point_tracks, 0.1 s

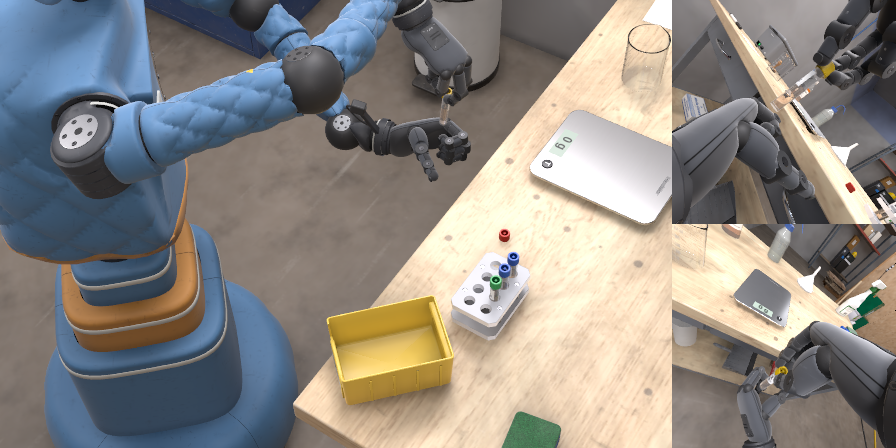R 184 -222 1846, 7 62 78, 67 55 -50, 8, tips 15 33 123, 24 58 124, 6 58 124, -14 43 56. L 211 -108 1897, 57 62 -54, -82 48 -31, 47, tips 24 14 122, 25 -51 66, 6 -50 68, -14 -48 66. Camera 1409, -7 -62 -78
0: (447.2, 34.0, 1.752)
1: (440.7, 84.4, 1.853)
2: (452.9, 92.7, 1.839)
3: (0.015, 0.033, 0.123)
4: (0.024, 0.058, 0.124)
5: (0.006, 0.058, 0.124)
6: (-0.014, 0.043, 0.056)
10: (416.4, 119.0, 1.963)
11: (443.5, 168.7, 1.887)
12: (474.9, 150.2, 1.908)
13: (0.024, 0.014, 0.122)
14: (0.025, -0.051, 0.066)
15: (0.006, -0.050, 0.068)
16: (-0.014, -0.048, 0.066)

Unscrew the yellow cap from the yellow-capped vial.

0: (447.3, 36.0, 1.754)
1: (442.4, 87.4, 1.853)
2: (451.2, 93.3, 1.844)
3: (0.017, 0.045, 0.119)
4: (0.024, 0.052, 0.122)
5: (0.006, 0.052, 0.121)
6: (-0.013, 0.043, 0.057)
10: (416.4, 119.2, 1.963)
11: (443.6, 168.8, 1.887)
12: (474.9, 150.3, 1.908)
13: (0.017, 0.013, 0.122)
15: (0.006, -0.050, 0.069)
